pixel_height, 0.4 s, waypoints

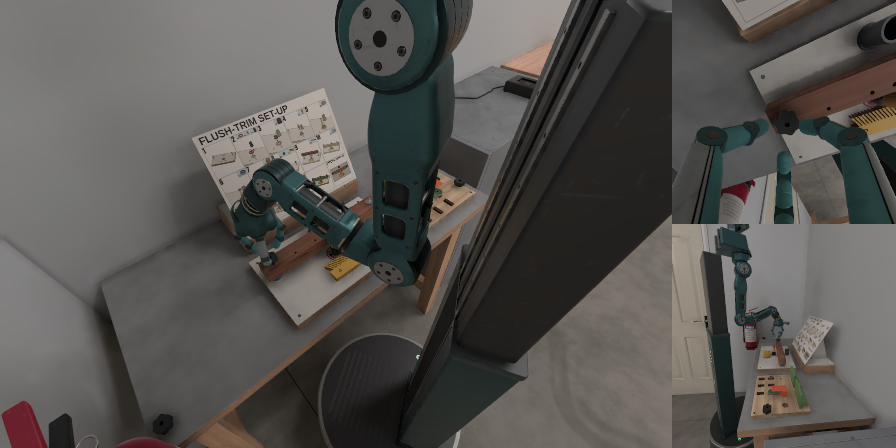R -200 584 472, 0 100 0, 97 0 -23, 43, tips 0 -30 152, 26 15 153, -27 15 152. Base. Camera 709, -3 72 69, 100 5 0

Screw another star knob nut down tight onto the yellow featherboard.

R244271132500474499499t500500501i500500500m501499500 B500500500
